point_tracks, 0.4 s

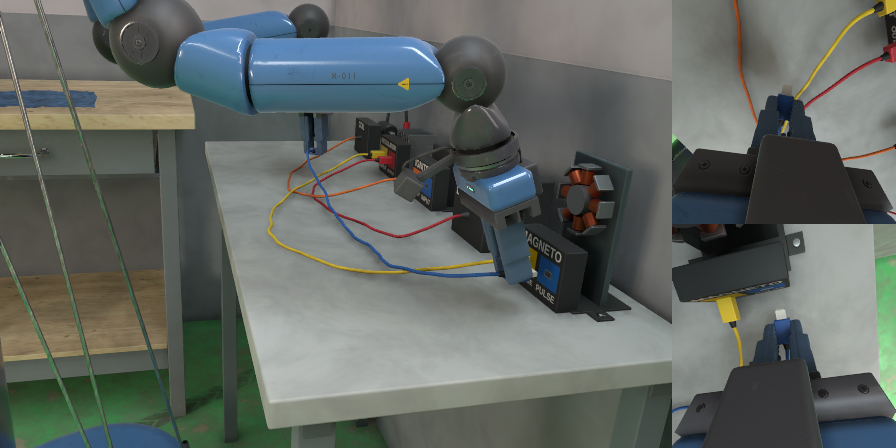R 198 47 708, 31 87 38, 22 33 -92, 16. L -39 -149 1210, 4 89 45, 92 14 -35, 16. Base. Camera 1162, 4 -94 -33
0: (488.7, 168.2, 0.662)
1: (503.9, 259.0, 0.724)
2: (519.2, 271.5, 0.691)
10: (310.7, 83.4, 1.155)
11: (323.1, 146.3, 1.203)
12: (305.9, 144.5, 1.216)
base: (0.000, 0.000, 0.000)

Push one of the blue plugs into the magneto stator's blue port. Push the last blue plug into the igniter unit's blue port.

0: (493.5, 169.1, 0.658)
1: (511.5, 262.5, 0.714)
2: (520.5, 269.5, 0.696)
10: (328.2, 85.5, 1.123)
11: (341.1, 149.7, 1.168)
12: (332.8, 148.5, 1.181)
